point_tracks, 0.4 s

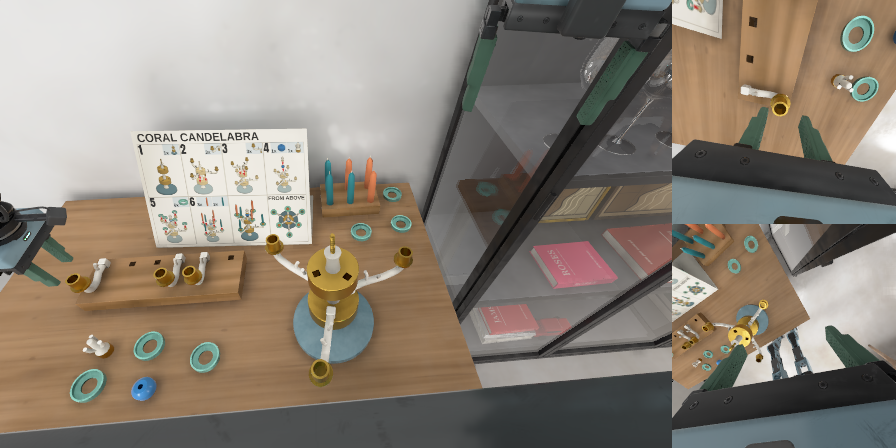R 209 -131 329, 1 66 75, 97 19 -17, 110. L -549 89 596, 0 62 78, 8 78 -62, 44. Base. Camera 664, 0 -66 -75
0: (599.1, -42.7, 0.238)
1: (465.1, 96.1, 0.340)
2: (593.9, 110.0, 0.318)
10: (4.4, 231.4, 0.502)
11: (48.2, 282.5, 0.576)
12: (64.2, 254.3, 0.616)
base: (0.000, 0.000, 0.000)

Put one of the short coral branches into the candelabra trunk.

0: (599.4, -42.6, 0.238)
1: (465.3, 96.1, 0.340)
2: (594.1, 110.1, 0.318)
10: (9.0, 235.6, 0.516)
11: (50.8, 284.9, 0.590)
12: (66.0, 257.1, 0.630)
